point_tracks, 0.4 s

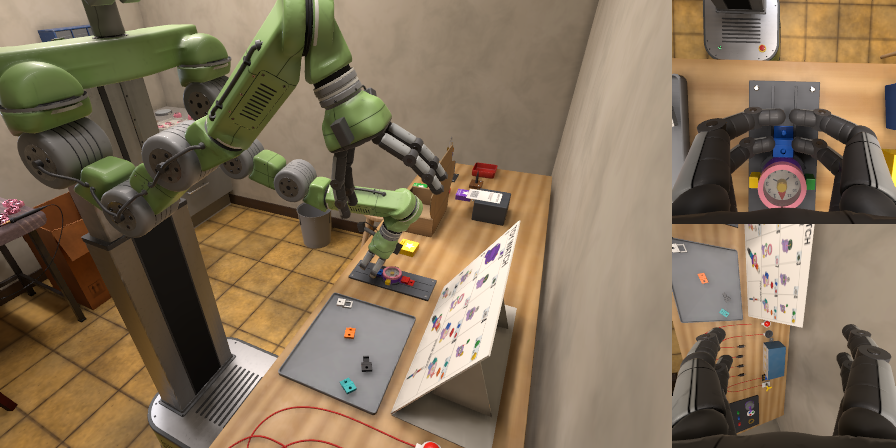R 79 -46 559, 47 79 39, 81 -21 -54, 126, tips 18 -74 147, 18 74 147, -18 74 147, -18 -74 147. L 104 133 1143, -28 71 65, 46 -49 74, 3, tips 18 12 128, 18 -7 127, -18 -17 131, -18 17 131. Base. Camera 748, -5 -85 -53
0: (351.9, 118.0, 0.512)
1: (347.3, 203.3, 0.599)
2: (436.0, 177.9, 0.519)
3: (0.018, -0.074, 0.147)
4: (0.018, 0.074, 0.147)
5: (-0.018, 0.074, 0.147)
6: (-0.018, -0.074, 0.147)
10: (384.3, 240.1, 1.065)
11: (371.1, 265.0, 1.151)
12: (368.1, 269.3, 1.134)
13: (0.018, 0.012, 0.128)
14: (0.018, -0.007, 0.127)
15: (-0.018, -0.017, 0.131)
16: (-0.018, 0.017, 0.131)
base: (0.000, 0.000, 0.000)

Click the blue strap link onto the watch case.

0: (352.1, 118.0, 0.512)
1: (347.4, 203.3, 0.599)
2: (436.2, 177.9, 0.520)
10: (385.0, 239.0, 1.061)
11: (372.9, 262.3, 1.154)
12: (367.5, 270.2, 1.124)
13: (0.018, 0.018, 0.130)
14: (0.018, -0.018, 0.131)
15: (-0.018, -0.019, 0.131)
16: (-0.018, 0.019, 0.131)
